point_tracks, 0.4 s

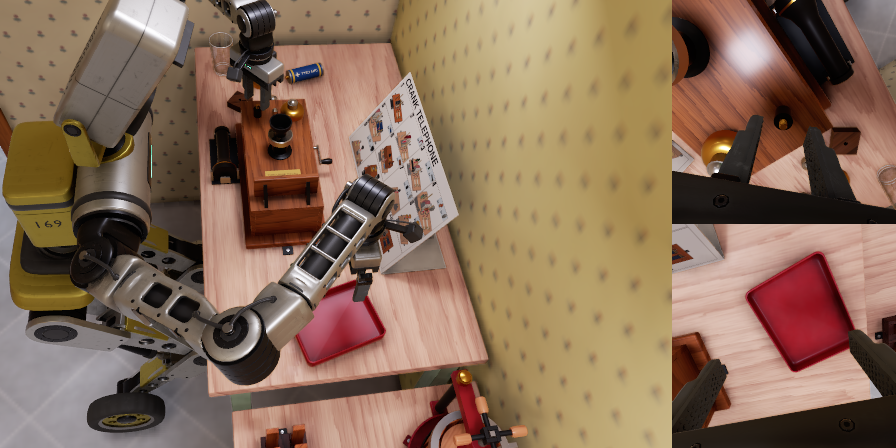R 31 77 1068, -10 55 83, 16 83 -54, 110. L -175 -277 1299, -11 55 83, -76 -58 29, 38. Base. Camera 1844, 10 -55 -83
0: (361.3, 229.5, 0.969)
1: (346.2, 235.5, 1.103)
2: (358.6, 297.7, 1.033)
10: (255.6, 54.6, 1.200)
11: (246.5, 90.8, 1.307)
12: (265.5, 104.3, 1.290)
base: (0.000, 0.000, 0.000)

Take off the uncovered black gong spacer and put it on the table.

0: (361.4, 229.6, 0.969)
1: (346.3, 235.5, 1.103)
2: (358.7, 297.7, 1.033)
10: (256.1, 59.8, 1.212)
11: (247.1, 95.4, 1.319)
12: (266.0, 108.7, 1.303)
